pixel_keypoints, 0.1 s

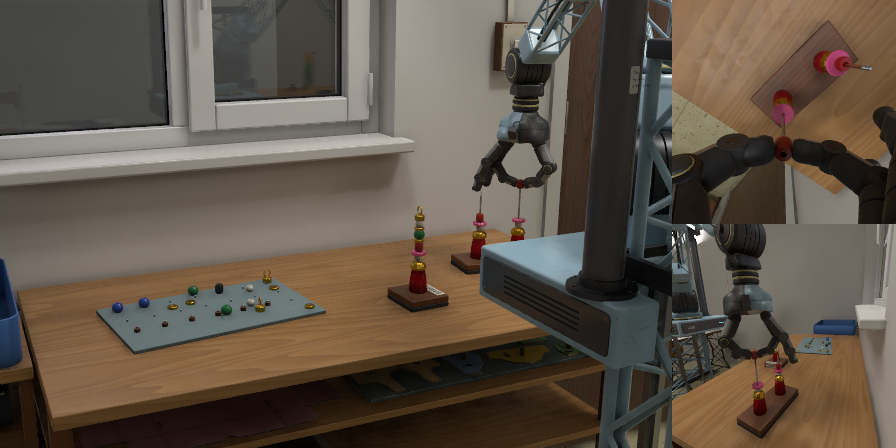R 430 -89 2012, -1 96 26, -86 -14 49, 12, tips 0 -19 158, 30 94 176, 0 16 159, -30 95 176. Base. Camera 629, 0 -97 -26

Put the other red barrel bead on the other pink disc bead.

R685369501685445502677443499t500504498i500500500m500492496r500500500 B500500500
